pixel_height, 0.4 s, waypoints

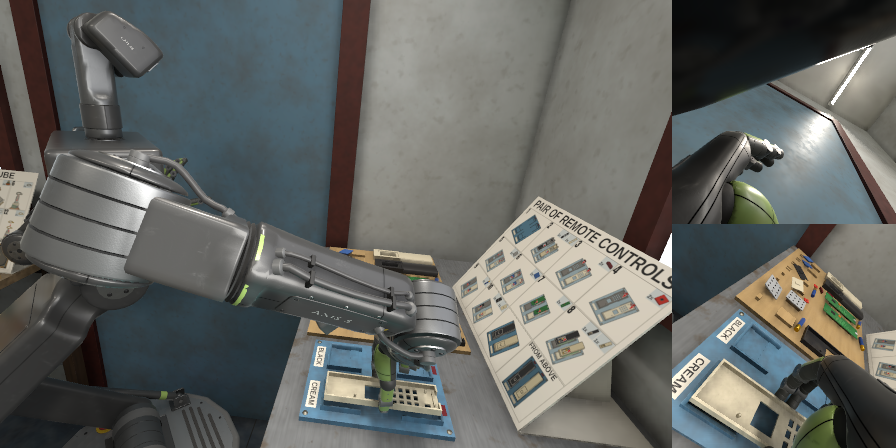R 101 398 406, 1 100 -1, 8 1 100, 43, tips 15 18 124, 24 77 125, 6 77 125, -10 43 56, -22 42 50. L -369 233 928, 82 -49 29, 50 86 6, 96, tips 15 12 123, 21 -106 124, 4 -106 125, -13 -107 122, -28 -104 102. Base. Camera 435, 3 33 94, 100 -8 0

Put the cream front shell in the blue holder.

R382389032500500500486t500512498i499494499m500494498r500499500l500500500 L194180202499500501500t500500500i500500500m500500500r500500500 B500500500
